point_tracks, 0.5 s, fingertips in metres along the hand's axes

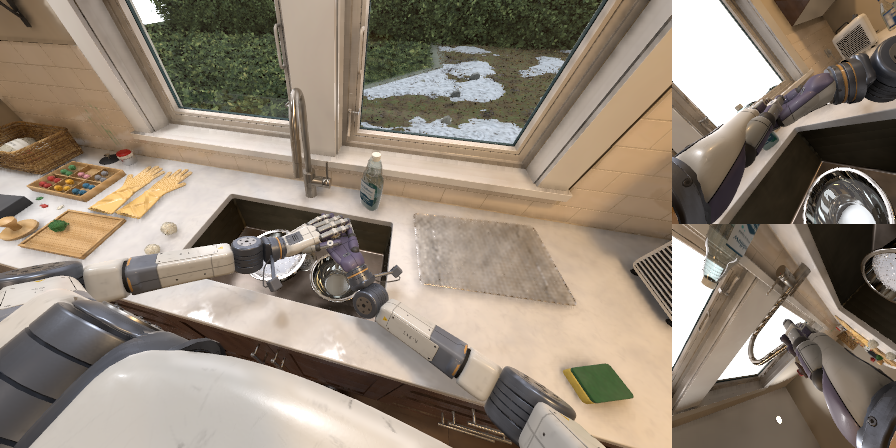R 13 -17 582, -22 -90 -38, -42 -26 87, 29, tips 56 104 74, 27 143 97, 4 153 102, -18 145 97, -40 121 88. L -30 76 665, 52 33 79, -71 68 18, 30, tips 55 -104 74, 27 -144 96, 5 -154 102, -18 -145 98, -40 -123 85. Base. Head 22 48. Camera 1549, 0 -67 -74
0: (349.1, 255.5, 0.627)
1: (344.2, 218.9, 0.560)
2: (335.8, 214.4, 0.603)
3 thumb: (0.056, 0.104, 0.074)
4 index: (0.027, 0.143, 0.097)
5 middle: (0.004, 0.153, 0.102)
6 ring: (-0.018, 0.145, 0.097)
7 little: (-0.040, 0.121, 0.088)
10: (298.9, 237.4, 0.570)
11: (319.2, 254.1, 0.669)
12: (330.9, 243.0, 0.660)
13 thumb: (0.055, -0.104, 0.074)
14 index: (0.027, -0.144, 0.096)
15 middle: (0.005, -0.154, 0.102)
16 ring: (-0.018, -0.145, 0.098)
17 little: (-0.040, -0.123, 0.085)
base: (0.000, 0.000, 0.000)
head: (0.385, 0.839)

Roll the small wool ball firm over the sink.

0: (349.0, 255.5, 0.626)
1: (344.2, 218.8, 0.559)
2: (335.7, 214.3, 0.602)
5 middle: (0.004, 0.154, 0.102)
6 ring: (-0.018, 0.145, 0.098)
7 little: (-0.040, 0.123, 0.085)
10: (306.9, 251.0, 0.543)
11: (326.9, 266.3, 0.642)
12: (338.9, 255.2, 0.634)
14 index: (0.026, -0.143, 0.097)
15 middle: (0.005, -0.153, 0.103)
16 ring: (-0.018, -0.146, 0.097)
17 little: (-0.040, -0.124, 0.084)
